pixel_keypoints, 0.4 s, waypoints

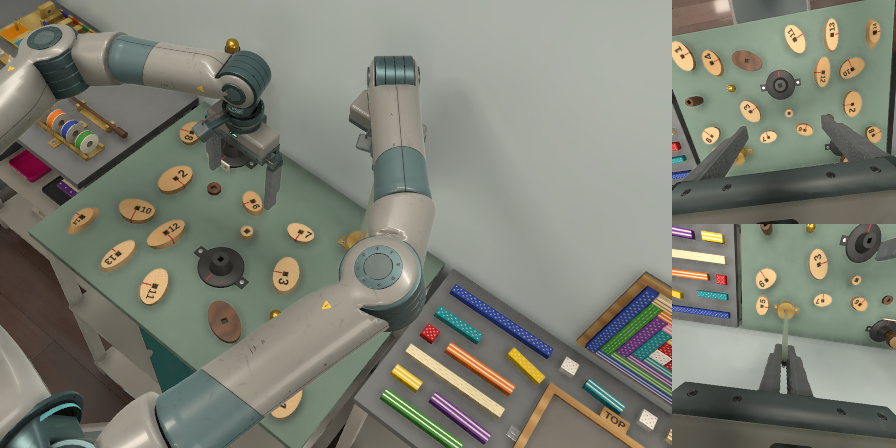R 87 -107 1207, 0 43 90, -79 -55 27, 9. L -179 -80 1220, -13 57 81, -79 -56 27, 128. Base. Camera 1199, 13 -57 -81

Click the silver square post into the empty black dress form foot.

R551351488551411490543402488 L400376502374410501426469503 B499500500
